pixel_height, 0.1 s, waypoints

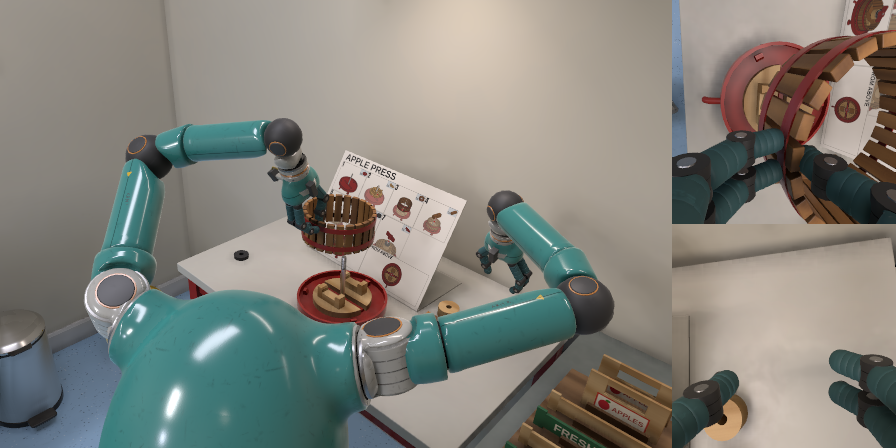R 415 745 1105, 21 93 30, 69 8 -72, 59, tips 0 -39 145, 12 38 146, -12 38 146. L -27 600 1074, 25 93 28, 62 -37 69, 5, tips 0 15 145, 12 -8 146, -12 -7 146. Base. Camera 882, 2 49 87, 100 -4 0

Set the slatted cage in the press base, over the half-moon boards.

R501276137500500500499t500500500i500501500m500500500 L316242241500494499495t500479489i500515493m500516492 B500500501
